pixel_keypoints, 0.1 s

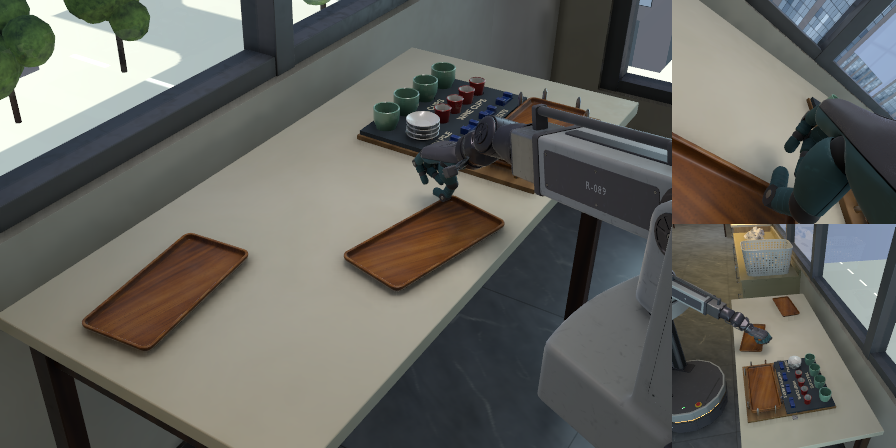R 182 -65 1708, -10 72 69, -57 -61 55, 5, tips 18 30 104, 18 65 105, 6 36 87, -8 31 79, -18 32 70. Base. Camera 1755, -2 -83 -56

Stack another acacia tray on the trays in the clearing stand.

R605375499598455499588442500t500500500i500500500m500500500r500500500l500500500 B447520498
